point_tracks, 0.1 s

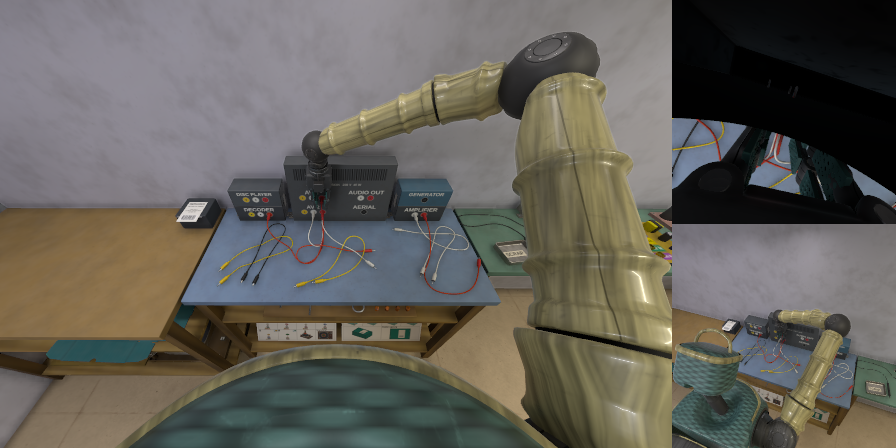R -56 -84 831, 0 60 80, 100 0 0, 26. Base. Head 0 46. Camera 682, 0 -70 -72
0: (318.1, 175.3, 0.735)
1: (313.8, 200.3, 0.831)
2: (326.2, 200.2, 0.831)
base: (0.000, 0.000, 0.000)
head: (-0.003, 0.801)

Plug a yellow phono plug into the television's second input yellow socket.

0: (317.9, 173.4, 0.711)
1: (313.2, 199.6, 0.806)
2: (326.0, 199.0, 0.808)
